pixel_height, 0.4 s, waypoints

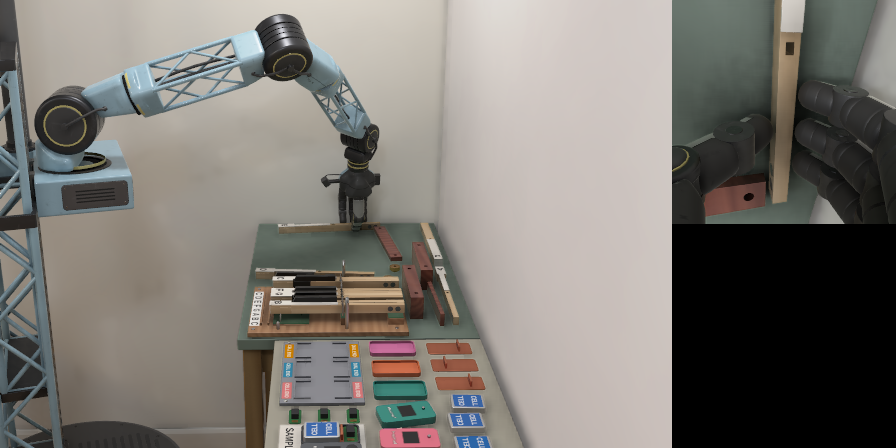R 57 804 2386, -4 97 25, -14 -25 96, 16, tips 0 -21 175, 30 19 178, 0 19 177, -30 19 178. Camera 833, 0 32 95, 100 0 0

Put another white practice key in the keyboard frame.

R354217038500500500503t500498500i500501500m500500500r500501500
